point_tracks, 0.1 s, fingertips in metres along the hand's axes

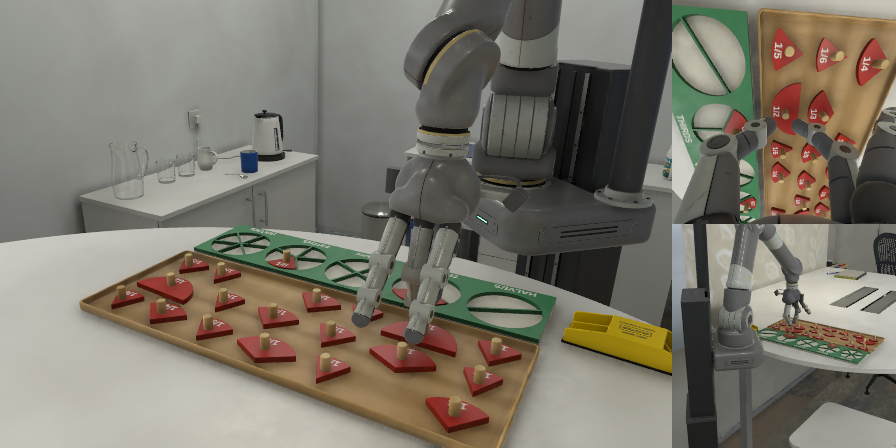R 114 86 705, -5 95 31, -49 25 -84, 20, tips 0 -23 176, 30 123 159, 0 21 178, -30 125 157. Base. Camera 393, 1 -94 -35
0: (435.8, 199.5, 0.667)
1: (431.5, 286.2, 0.722)
2: (420.3, 297.5, 0.688)
3 thumb: (0.000, -0.023, 0.176)
4 index: (0.030, 0.123, 0.159)
5 middle: (0.000, 0.021, 0.178)
6 ring: (-0.030, 0.125, 0.157)
base: (0.000, 0.000, 0.000)

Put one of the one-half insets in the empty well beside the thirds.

0: (435.8, 204.4, 0.667)
1: (431.5, 291.3, 0.720)
2: (420.2, 302.6, 0.686)
4 index: (0.030, 0.125, 0.157)
5 middle: (0.000, 0.020, 0.178)
6 ring: (-0.030, 0.124, 0.157)
